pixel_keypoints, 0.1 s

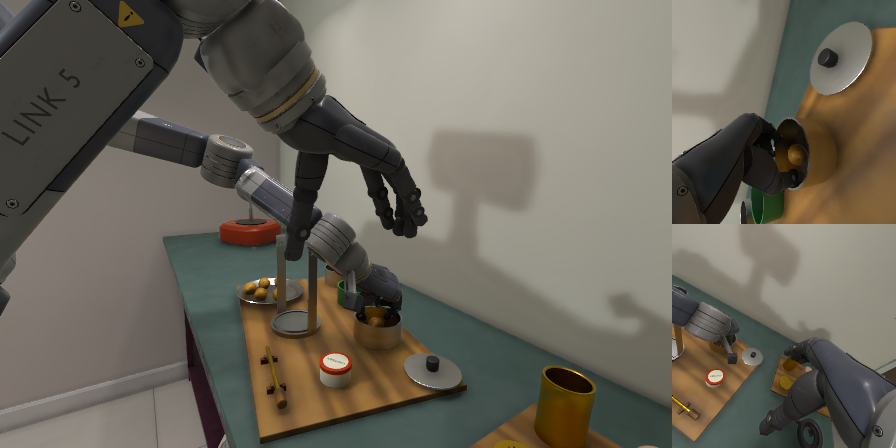R 11 10 330, 3 92 40, 86 -23 45, 96, tips 15 -12 123, 21 106 124, 4 106 125, -13 107 122, -28 104 102. L 82 190 673, -10 76 64, -99 0 -16, 21, tips 15 -22 124, 15 -72 125, 7 -44 73, -10 -40 65, -21 -39 59. Base. Camera 360, 2 -98 -18

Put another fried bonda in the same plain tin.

R508329501458535501554494501 L548549497526609498547607498t500500500i500500500m500500500r500500500l500500500 B500500500
